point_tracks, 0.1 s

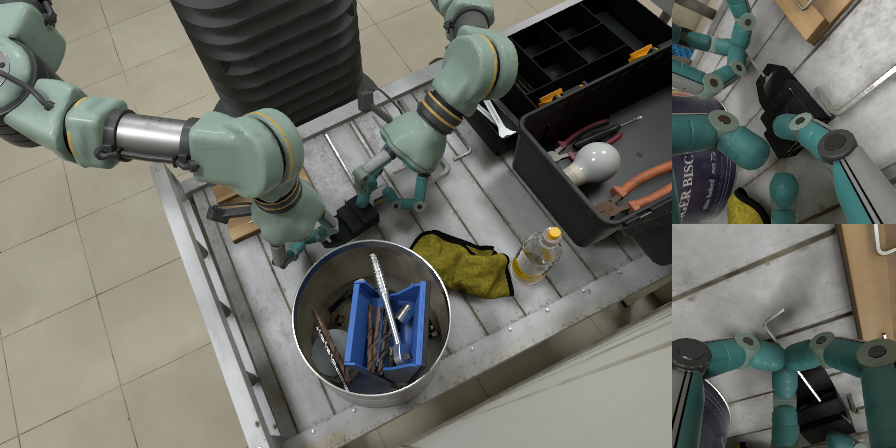R -49 26 687, 13 42 90, 43 -84 33, 0, tips 0 -8 132, 7 4 132, -6 4 133. L 43 -36 689, -58 68 44, -22 -65 73, 10, tips 0 0 146, 16 -10 109, -16 -9 108. Base. Camera 643, -12 -43 -90
0: (283.5, 203.5, 0.580)
1: (299.2, 246.0, 0.684)
2: (305.3, 234.6, 0.691)
3: (0.000, -0.008, 0.132)
4: (0.007, 0.004, 0.132)
5: (-0.006, 0.004, 0.133)
10: (417.0, 137.5, 0.636)
11: (361.3, 193.0, 0.699)
12: (366.6, 205.1, 0.678)
13: (0.000, 0.000, 0.146)
14: (0.016, -0.010, 0.109)
15: (-0.016, -0.009, 0.108)
base: (0.000, 0.000, 0.000)

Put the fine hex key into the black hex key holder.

0: (290.0, 201.7, 0.582)
1: (303.9, 244.2, 0.687)
2: (310.2, 232.9, 0.694)
3: (0.000, 0.000, 0.127)
4: (-0.004, -0.002, 0.123)
5: (0.004, -0.002, 0.124)
10: (415.4, 142.0, 0.646)
11: (360.1, 193.3, 0.716)
12: (367.4, 210.8, 0.685)
13: (0.000, 0.020, 0.155)
14: (0.016, -0.010, 0.108)
15: (-0.016, -0.010, 0.108)
